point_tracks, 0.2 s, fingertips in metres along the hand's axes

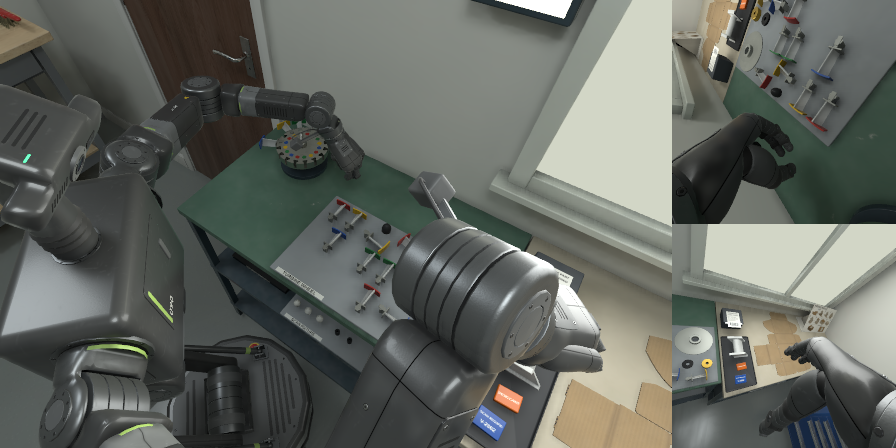R 181 124 405, 1 59 80, 98 -19 12, 96, tips 15 -12 123, 21 106 124, 4 106 125, -13 107 122, -28 104 102. L 28 -158 1145, 6 23 97, -65 -73 21, 16, tips 14 -31 125, 24 -62 125, 6 -62 126, -10 -40 66, -21 -39 59. Base. Camera 943, -1 -59 -80
0: (559.4, 288.7, 0.309)
1: (455.7, 353.7, 0.399)
2: (557.9, 329.1, 0.412)
3 thumb: (0.015, -0.012, 0.123)
4 index: (0.021, 0.106, 0.124)
5 middle: (0.004, 0.106, 0.125)
6 ring: (-0.013, 0.107, 0.122)
7 little: (-0.028, 0.104, 0.102)
10: (342.9, 153.4, 1.028)
11: (340.5, 165.4, 1.148)
12: (348.3, 173.9, 1.141)
13 thumb: (0.014, -0.031, 0.125)
14 index: (0.024, -0.062, 0.125)
15 middle: (0.006, -0.062, 0.126)
16 ring: (-0.010, -0.040, 0.066)
17 little: (-0.021, -0.039, 0.059)
base: (0.000, 0.000, 0.000)

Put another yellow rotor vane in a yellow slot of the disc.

0: (559.7, 289.3, 0.309)
1: (455.9, 354.1, 0.398)
2: (558.1, 329.4, 0.412)
10: (350.2, 172.6, 1.000)
11: (345.2, 183.7, 1.119)
12: (354.0, 192.0, 1.113)
13 thumb: (0.015, -0.031, 0.125)
16 ring: (-0.010, -0.040, 0.065)
